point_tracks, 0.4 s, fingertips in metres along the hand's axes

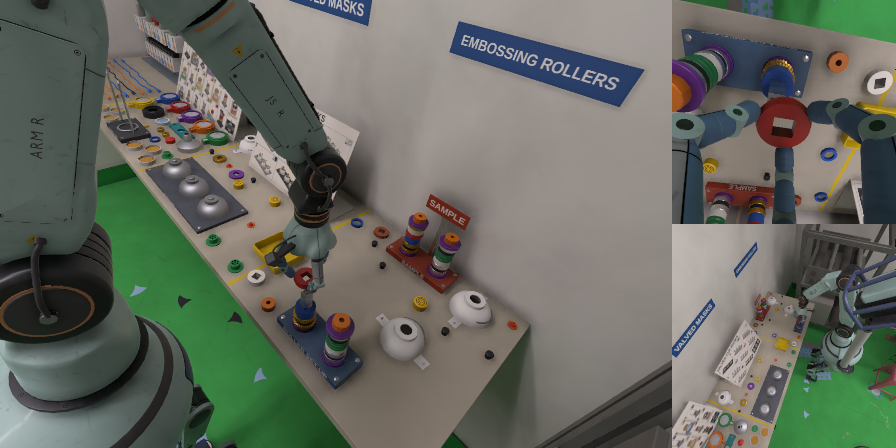R -58 100 656, -11 75 66, -38 -64 67, 44, tips 0 -31 146, 26 15 146, -25 15 146. Base. Camera 678, 11 -76 -65
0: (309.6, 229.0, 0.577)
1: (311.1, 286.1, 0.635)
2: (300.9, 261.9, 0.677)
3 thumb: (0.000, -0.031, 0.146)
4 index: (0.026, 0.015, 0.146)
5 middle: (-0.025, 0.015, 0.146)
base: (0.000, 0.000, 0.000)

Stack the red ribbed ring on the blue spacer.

0: (311.2, 233.0, 0.574)
1: (311.2, 287.5, 0.635)
2: (303.0, 268.9, 0.668)
3 thumb: (0.000, -0.018, 0.142)
4 index: (0.010, 0.006, 0.139)
5 middle: (-0.010, 0.006, 0.139)
